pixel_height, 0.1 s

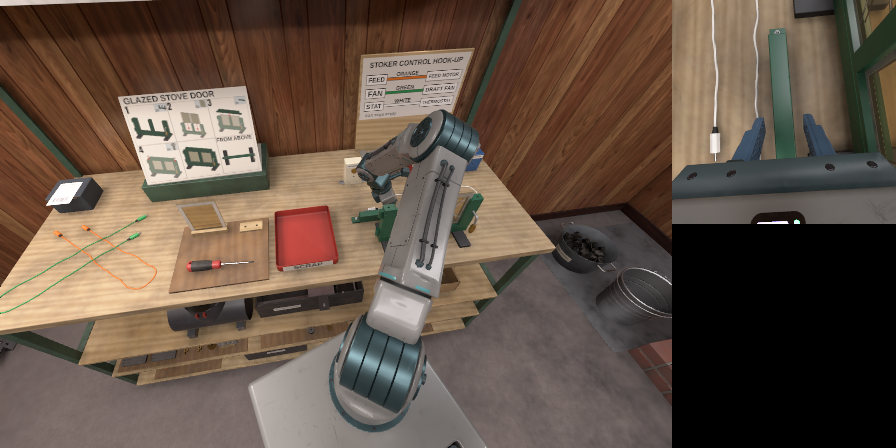R 216 726 692, 50 86 8, 16 0 -99, 46. Base. Head -28 50. Camera 778, 0 77 64, 100 0 0

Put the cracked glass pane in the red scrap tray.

R397195105500500500500
